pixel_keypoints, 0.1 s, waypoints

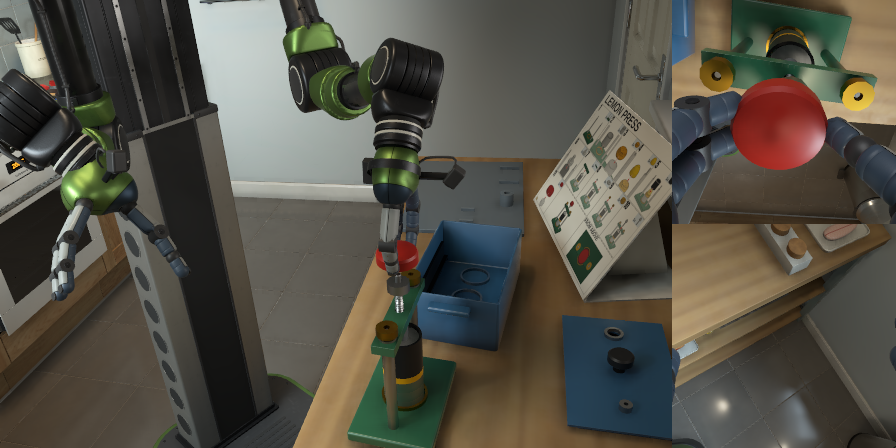R -251 60 735, 36 90 -25, -71 9 -70, 126, tips 0 -75 146, 12 74 147, -12 74 147. L 83 38 835, 6 87 48, -29 48 -83, 48, tips 0 32 145, 12 -32 146, -12 -33 146. Base. Camera 707, -9 -88 -47

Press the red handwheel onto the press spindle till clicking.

R263440500344560500228588500i500500500m500500500 L559428494555565500564534487t500476494i500520495m500522495 B500500500
